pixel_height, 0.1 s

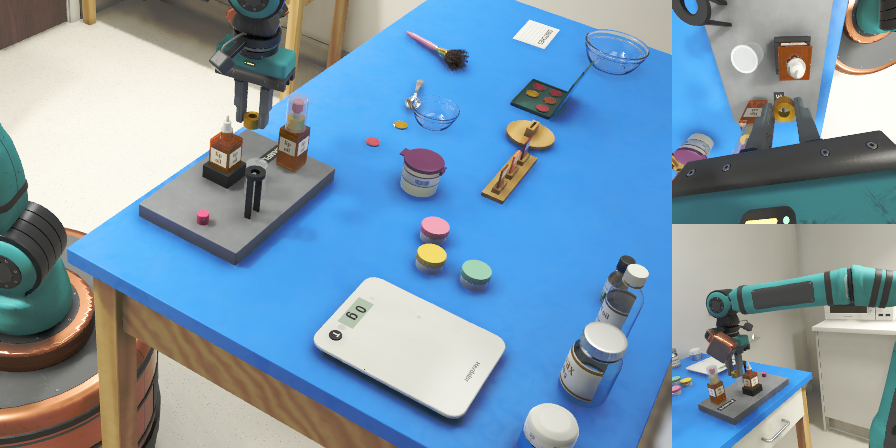R -36 725 1172, 2 100 3, -95 1 32, 26. Camera 845, 8 62 78, 99 -13 0

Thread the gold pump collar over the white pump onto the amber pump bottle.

R246100152500437501490
